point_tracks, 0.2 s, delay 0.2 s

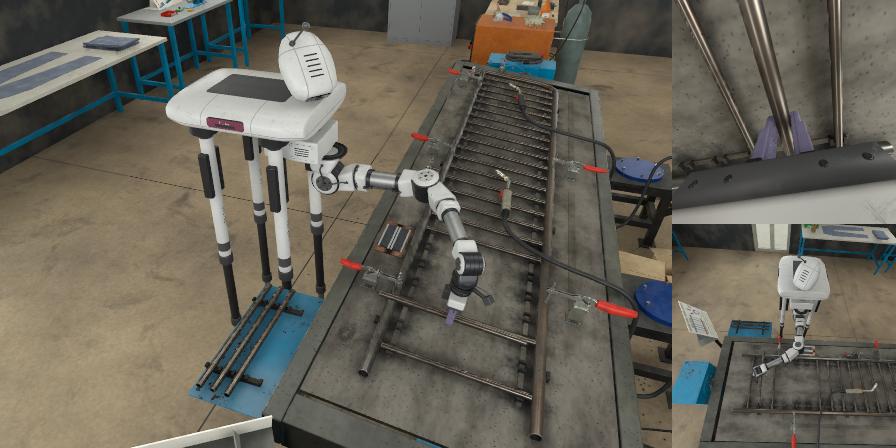R 350 285 1556, -10 78 62, -35 55 -76, 19. Base. Camera 1248, -1 -81 -58
0: (459.5, 288.8, 1.482)
1: (450.6, 311.7, 1.571)
2: (448.3, 320.6, 1.541)
base: (0.000, 0.000, 0.000)

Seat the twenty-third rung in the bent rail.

0: (471.7, 307.6, 1.509)
1: (462.0, 331.6, 1.590)
2: (461.0, 336.2, 1.574)
